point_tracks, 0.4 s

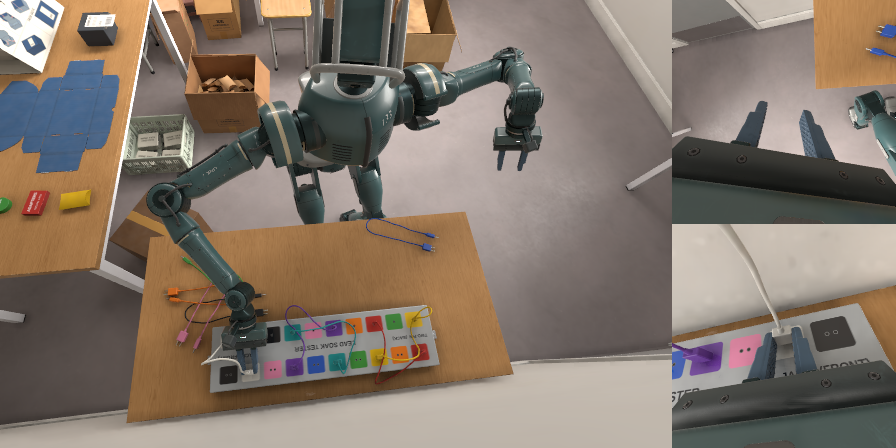R -234 390 884, 6 98 19, -99 8 -8, 21. L 512 -172 963, 21 63 75, -94 -7 32, 42. Base. Camera 1045, 4 -41 -91
0: (243.2, 326.7, 0.861)
1: (256.0, 366.6, 0.886)
2: (240.6, 368.3, 0.882)
10: (517.3, 130.4, 0.874)
11: (497.2, 164.6, 0.973)
12: (520.8, 164.9, 0.953)
base: (0.000, 0.000, 0.000)

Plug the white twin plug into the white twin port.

0: (244.6, 327.6, 0.874)
1: (253.8, 367.1, 0.899)
2: (245.8, 368.0, 0.898)
10: (517.4, 130.5, 0.874)
11: (497.2, 164.8, 0.973)
12: (520.8, 165.0, 0.953)
